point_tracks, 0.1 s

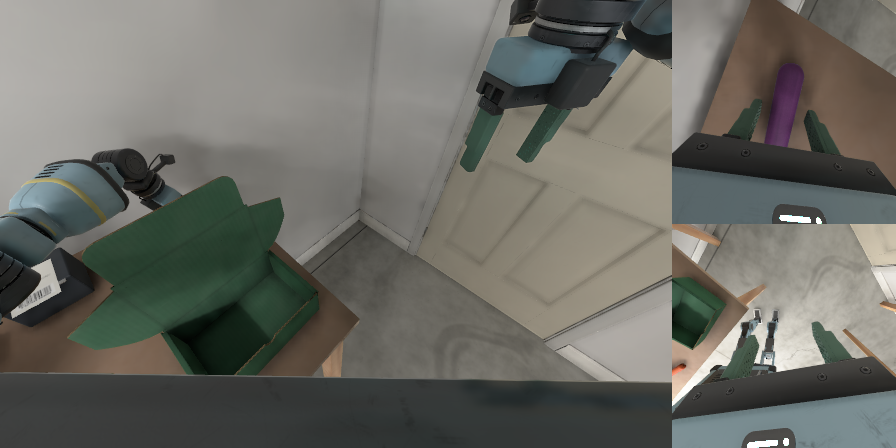R 209 -88 316, 0 66 75, 97 -18 15, 75. L -434 -35 721, 15 44 89, 87 37 -33, 60. Base. Camera 544, 0 -66 -75
0: (564.5, 39.7, 0.226)
1: (466.0, 159.4, 0.308)
2: (530.9, 149.3, 0.323)
10: (152.6, 187.8, 0.615)
11: (195.2, 216.0, 0.708)
12: (176.8, 206.2, 0.735)
base: (0.000, 0.000, 0.000)

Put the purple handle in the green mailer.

0: (564.7, 39.5, 0.226)
1: (466.1, 159.3, 0.308)
2: (531.1, 149.3, 0.323)
10: (154.3, 190.4, 0.621)
11: (196.4, 217.9, 0.714)
12: (178.0, 208.1, 0.741)
